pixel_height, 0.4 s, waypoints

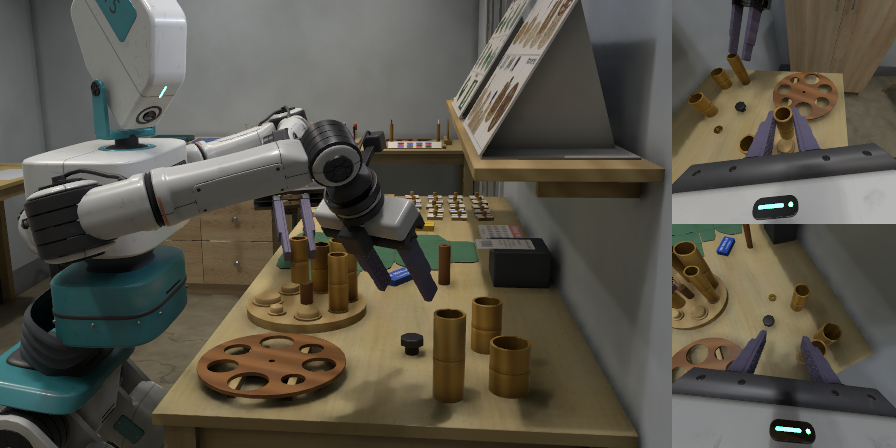R 91 309 944, 38 78 50, 79 1 -61, 64. L -67 318 1162, 16 58 -80, -98 1 -19, 31. Base. Camera 458, 0 23 97, 100 2 0

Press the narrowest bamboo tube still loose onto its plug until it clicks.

R433298147494515505500 L275263110499523501488
